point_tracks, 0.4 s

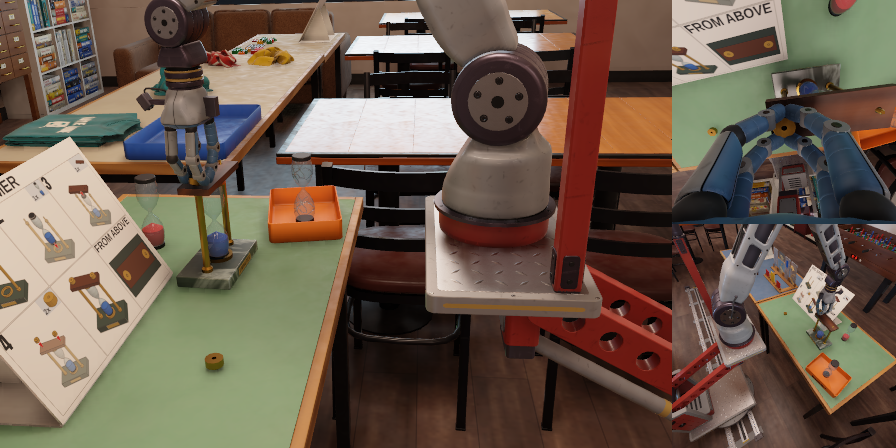R -236 -82 1116, 3 92 39, 29 -38 88, 0, tips 19 -4 147, 18 8 147, -18 6 147, -18 -6 147. Base. Camera 1337, -3 -92 -39
0: (186.6, 103.5, 1.070)
1: (192.3, 176.0, 1.108)
2: (197.9, 172.3, 1.125)
3: (0.019, -0.004, 0.147)
4: (0.018, 0.008, 0.147)
5: (-0.018, 0.006, 0.147)
6: (-0.018, -0.006, 0.147)
base: (0.000, 0.000, 0.000)

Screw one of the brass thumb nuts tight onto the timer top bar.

0: (186.5, 103.3, 1.069)
1: (189.1, 174.6, 1.114)
2: (201.1, 173.2, 1.119)
3: (0.018, 0.000, 0.144)
4: (0.018, 0.000, 0.143)
5: (-0.018, -0.001, 0.143)
6: (-0.018, 0.001, 0.143)
